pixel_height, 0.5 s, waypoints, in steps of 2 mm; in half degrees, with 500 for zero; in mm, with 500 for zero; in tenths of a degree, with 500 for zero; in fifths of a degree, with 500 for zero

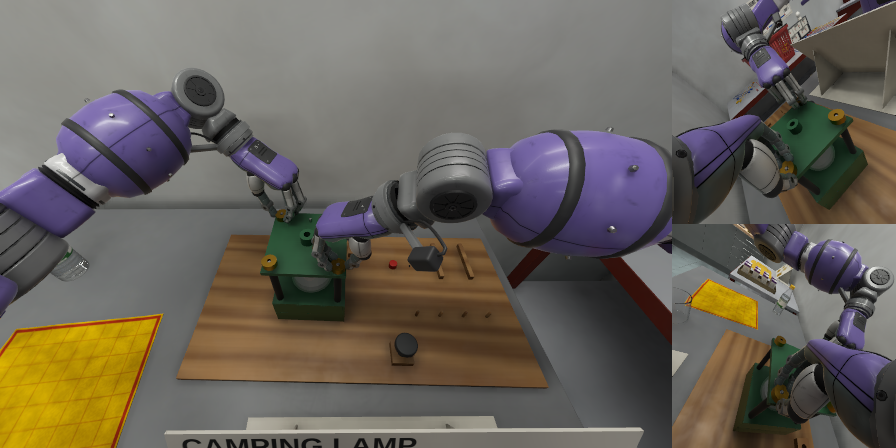R 5 354 244, -5 100 2, -93 -5 37, 13, tips 10 32 123, 25 61 124, 5 60 124, -10 43 56. L -104 352 360, 5 100 0, -96 5 28, 15, tips 18 -31 124, 25 -62 125, 5 -59 124, -10 -43 56. Base. Head 0 47. Camera 1288, 0 73 68, 100 0 0

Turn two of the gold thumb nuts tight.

R338262467500501500511t500493500i500507500m500507501r500499501 L280212467499501500510t500506500i500493500m500493500r500501502 B500500500
